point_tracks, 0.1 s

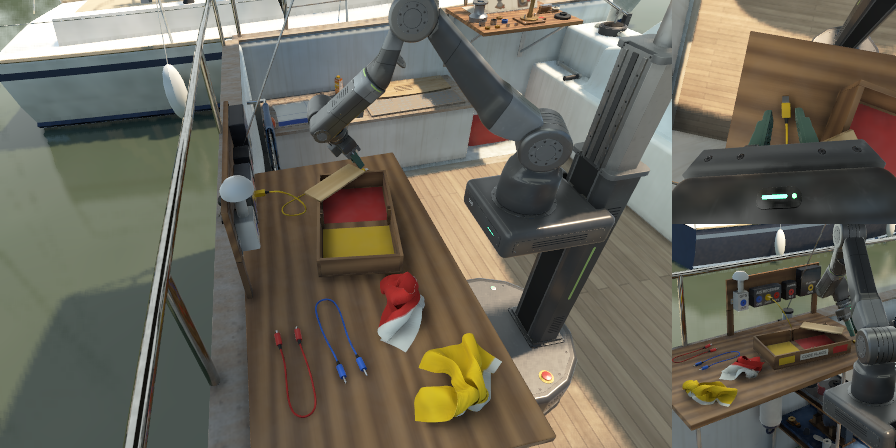R 66 -198 1302, 48 50 72, 45 57 -69, 32. Base. Camera 765, -5 -75 -66
0: (338.1, 135.6, 1.215)
1: (352.0, 156.6, 1.319)
2: (360.0, 164.1, 1.284)
base: (0.000, 0.000, 0.000)

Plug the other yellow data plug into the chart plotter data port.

0: (336.6, 137.0, 1.218)
1: (352.9, 157.1, 1.321)
2: (360.0, 164.9, 1.284)
